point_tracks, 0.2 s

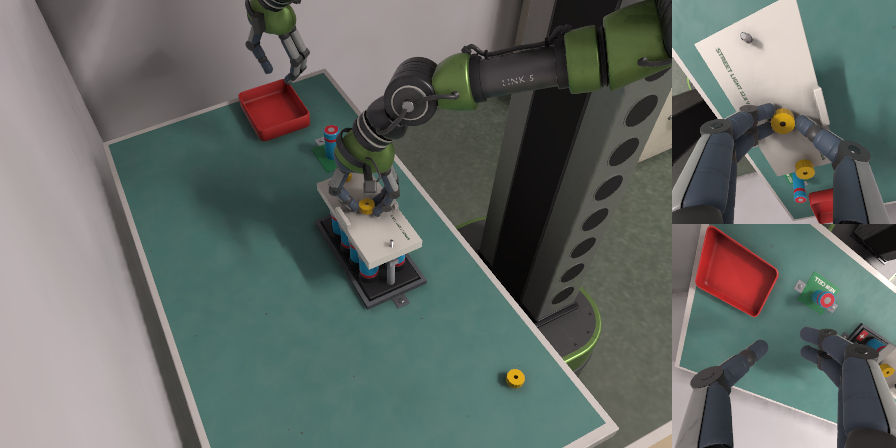R -106 -289 1105, 6 64 76, 87 34 -35, 35, tips 0 -26 145, 12 26 146, -12 26 146. L 49 -34 974, 6 64 76, -100 3 6, 21, tips 0 20 145, 12 -18 147, -12 -17 147. Base. Camera 1557, -6 -64 -76
0: (269.4, 9.7, 1.014)
1: (266.4, 65.1, 1.115)
2: (290.9, 72.4, 1.096)
3: (0.000, -0.026, 0.145)
4: (0.012, 0.026, 0.146)
5: (-0.012, 0.026, 0.146)
10: (363.2, 148.7, 0.882)
11: (352.6, 202.9, 0.975)
12: (377.3, 202.1, 0.972)
13: (0.000, 0.020, 0.145)
14: (0.012, -0.018, 0.147)
15: (-0.012, -0.017, 0.147)
base: (0.000, 0.000, 0.000)

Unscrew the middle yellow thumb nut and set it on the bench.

0: (269.5, 9.7, 1.014)
1: (266.4, 65.0, 1.115)
2: (291.2, 72.4, 1.095)
3: (0.000, -0.027, 0.145)
10: (363.5, 149.0, 0.882)
11: (358.6, 204.2, 0.973)
12: (371.9, 201.3, 0.975)
13: (0.000, 0.007, 0.141)
14: (0.012, -0.011, 0.144)
15: (-0.012, -0.009, 0.144)
